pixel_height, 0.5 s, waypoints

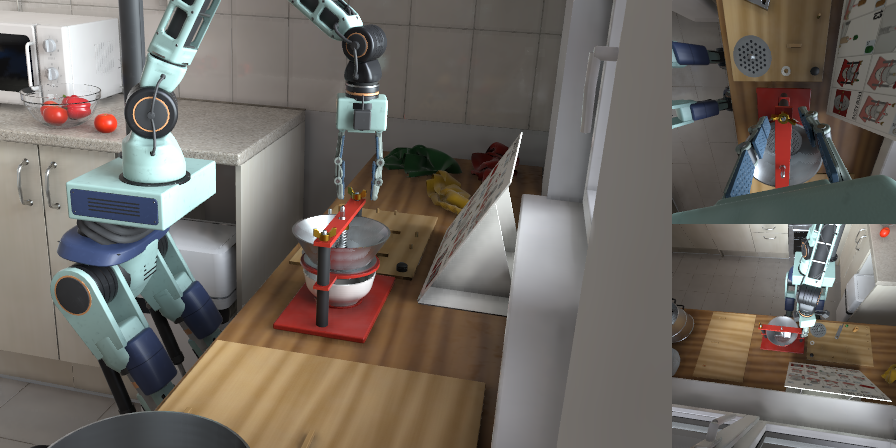R 59 459 1465, 0 100 0, 100 0 2, 52. Base. Camera 663, 1 34 94, 100 -3 0

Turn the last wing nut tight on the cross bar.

R356187205500428500500 B500500500
